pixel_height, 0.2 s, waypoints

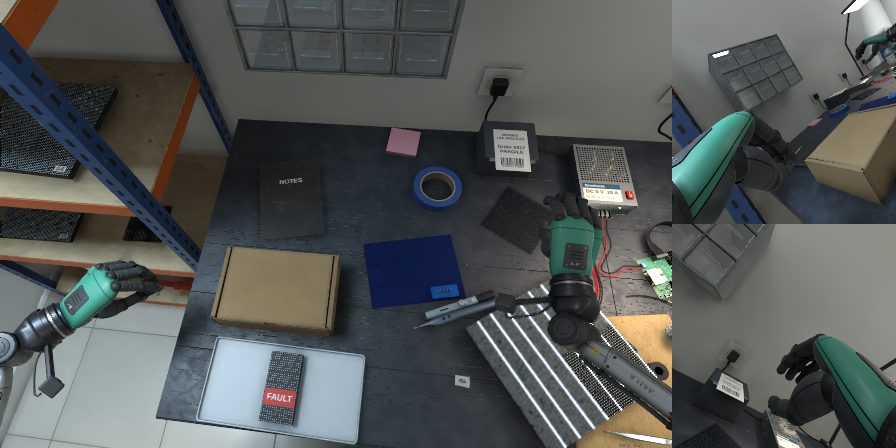R 347 674 348, 13 58 80, 10 -81 57, 30, tips 15 24 125, 21 69 125, 4 69 125, -13 70 122, -27 72 109. L -372 704 232, 56 73 39, -51 67 -54, 0, tips 14 -42 122, 22 -51 125, 4 -50 125, -13 -51 122, -28 -53 109. Base. Camera 862, -5 89 45, 100 5 0

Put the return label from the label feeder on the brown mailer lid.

R546213191500500500501t500500500i500500501m500500500r500500500l500500500 L151288159500500500501t500499500i500502499m500499500r500499500l500500500 B507475526
